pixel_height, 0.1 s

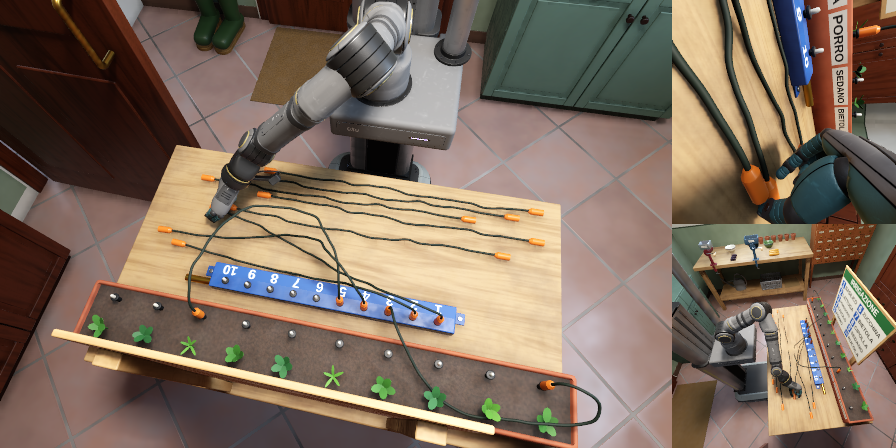R -323 879 444, -53 82 23, -39 0 -92, 15, tips 13 20 105, 13 58 106, 6 36 62. Base. Camera 892, -4 91 42, 100 4 0

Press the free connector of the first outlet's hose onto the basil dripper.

R213215012t500500500i500500500m500500499 B500500500
